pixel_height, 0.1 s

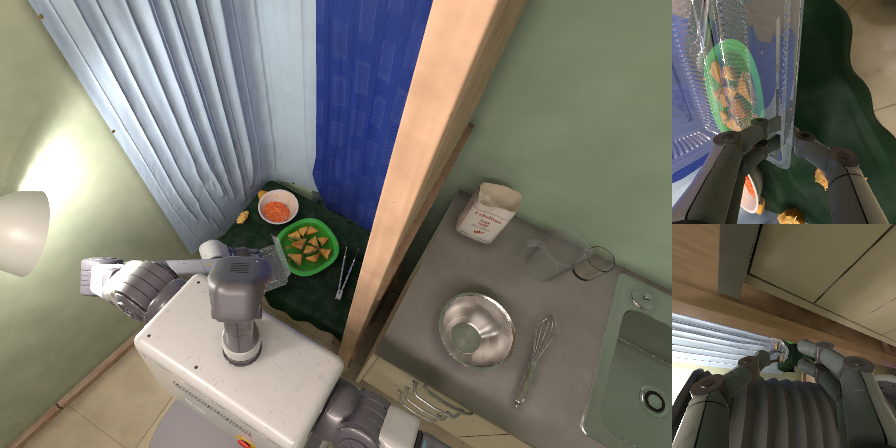R 148 1233 117, -13 31 94, 46 86 -22, 30, tips 0 -24 146, 12 23 147, -12 23 147. L -241 1521 649, 54 80 24, -73 60 -33, 0, tips 0 8 144, 12 -7 146, -12 -7 146. Camera 1605, 4 88 47, 100 -5 0

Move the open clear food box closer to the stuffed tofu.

R367397373500500500501t500500501i500501500m500501500 L255264054500500500500t500492496i500507497m500508497
